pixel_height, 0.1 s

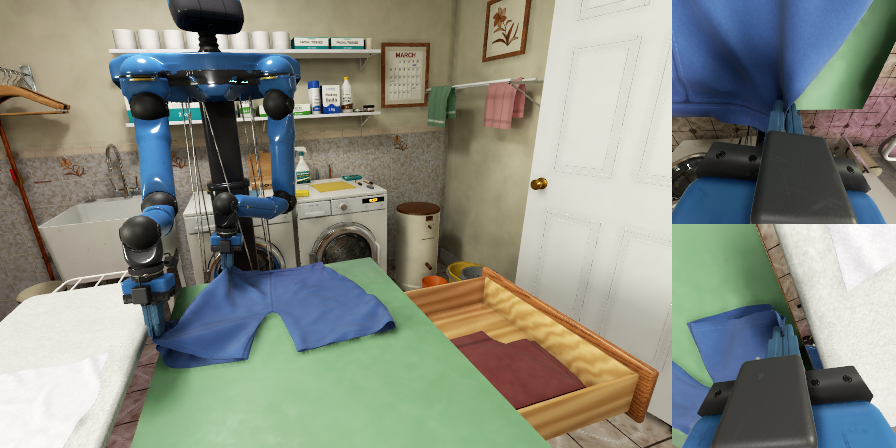R -427 455 654, 2 99 -15, -100 1 -7, 3. L -380 491 1020, -10 99 -6, -98 -11 -14, 6. Base. Camera 697, -1 32 95, 100 4 0

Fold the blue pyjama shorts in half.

R158317268491497500498 L228264222496501506498 B500500500
